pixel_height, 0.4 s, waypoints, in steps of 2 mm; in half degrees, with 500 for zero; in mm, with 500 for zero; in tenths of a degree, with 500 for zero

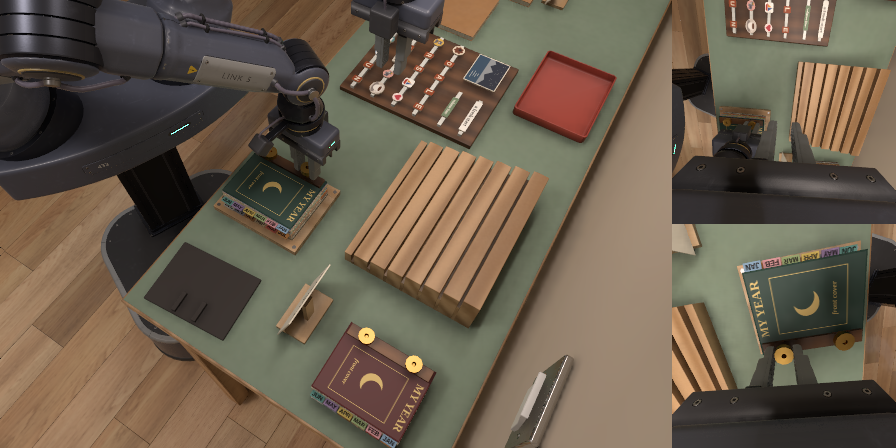R -58 768 544, 0 100 0, -80 0 60, 23. L 74 564 585, 1 100 0, 85 -1 -53, 18. Base. Camera 1654, -1 87 49, 100 1 0

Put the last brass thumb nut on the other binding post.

R306168439500521500477 L391060545 B500500500
